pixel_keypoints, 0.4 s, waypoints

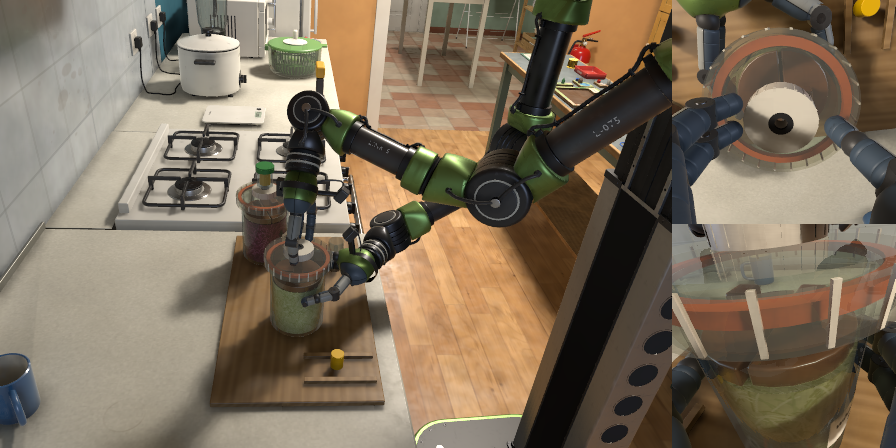R -70 112 1082, -94 26 -23, -33 -51 79, 99, tips 0 -59 145, 12 57 146, -12 57 147. L -69 39 1031, -6 85 53, -16 51 -84, 61, tips 0 40 145, 12 -38 146, -12 -39 147. Base. Camera 774, 6 -85 -53

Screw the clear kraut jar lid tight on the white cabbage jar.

R520559500471609506456561495t500527500i500480501m500479501 L463445501457546504466514498t500495500i500505500m500505500 B500500500
